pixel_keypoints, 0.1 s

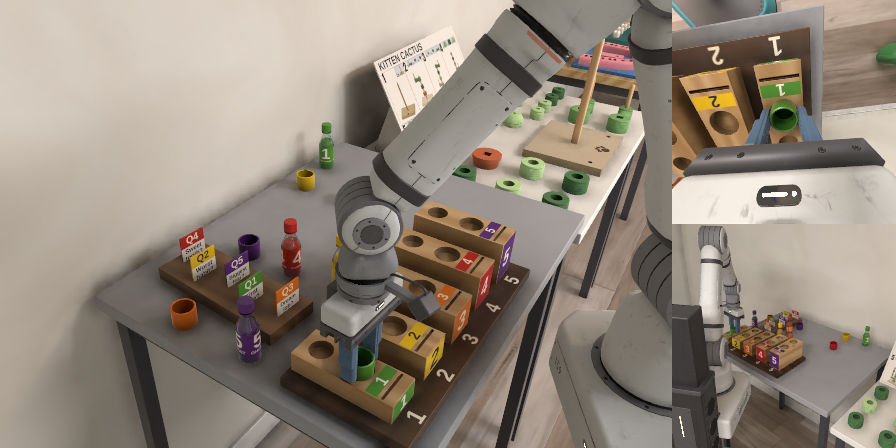R 31 178 777, -2 84 54, -60 42 -68, 38. Base. Camera 1417, 1 -84 -54

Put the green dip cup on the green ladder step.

R527595501537681506506726495
